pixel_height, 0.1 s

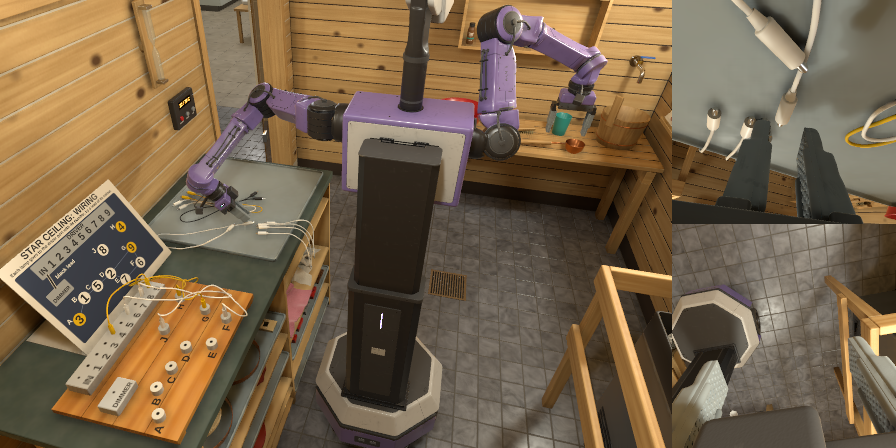R 734 662 1333, 0 100 0, 97 0 -24, 94. L -312 971 1283, 59 80 12, -20 1 98, 23. Base. Camera 1023, 0 62 79, 100 -1 0

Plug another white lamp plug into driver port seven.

R565128361 L245218035503504489500 B500500500
